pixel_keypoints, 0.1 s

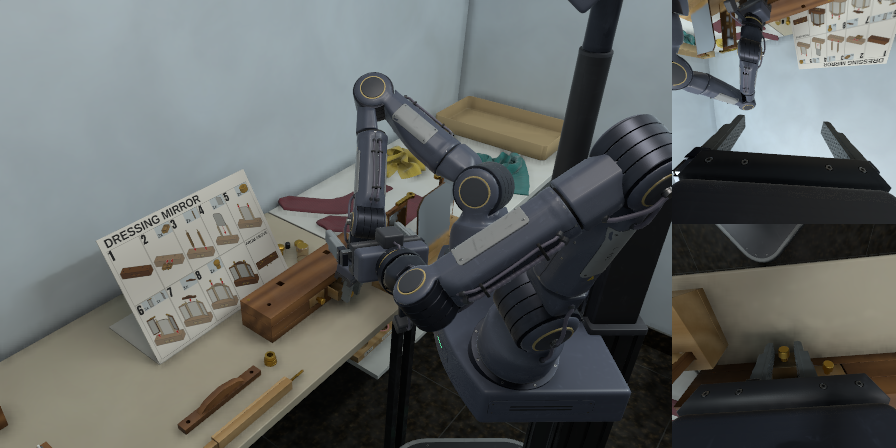R 37 168 1500, -15 76 63, -64 41 -65, 28. L 49 17 1010, -32 -37 87, -95 11 -30, 110. Base. Camera 983, 0 -84 -54

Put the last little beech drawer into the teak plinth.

R523548500519595499509607502 L557560500491520500564507500
